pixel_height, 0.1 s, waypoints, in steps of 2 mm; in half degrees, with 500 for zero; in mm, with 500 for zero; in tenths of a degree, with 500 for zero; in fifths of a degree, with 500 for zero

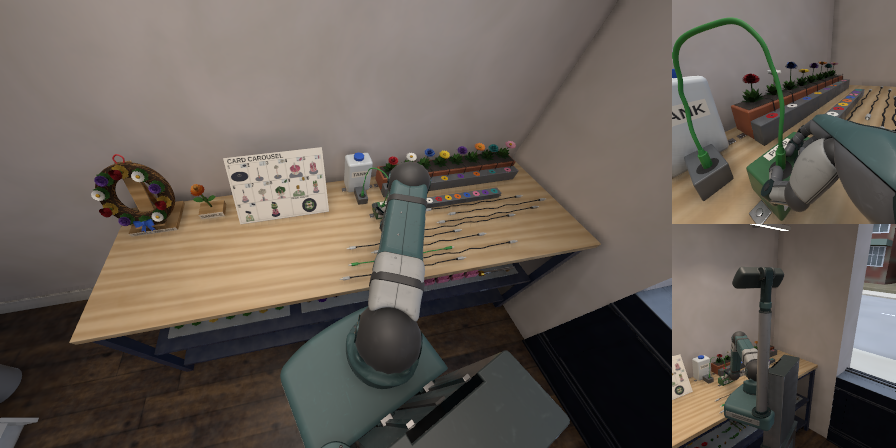R 216 846 769, -36 67 64, 83 -8 55, 12, tips 22 27 106, 17 65 108, 6 44 67. Base. Head -30 52. Camera 900, 0 78 62, 100 0 0

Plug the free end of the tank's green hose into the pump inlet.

R381206028505502503499t496501500i500501500m500499504 B500500501 E501500
